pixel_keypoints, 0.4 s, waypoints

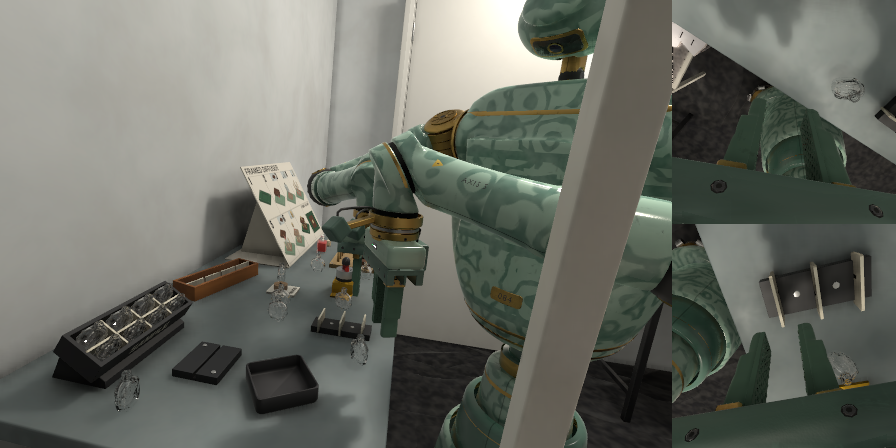R 55 123 689, -7 97 22, -98 -11 17, 24. L 66 133 510, -7 98 21, -18 -22 96, 30. Base. Camera 343, 8 -97 -21

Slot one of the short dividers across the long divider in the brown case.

R533546512539640510516634510 L556517500 B500500500
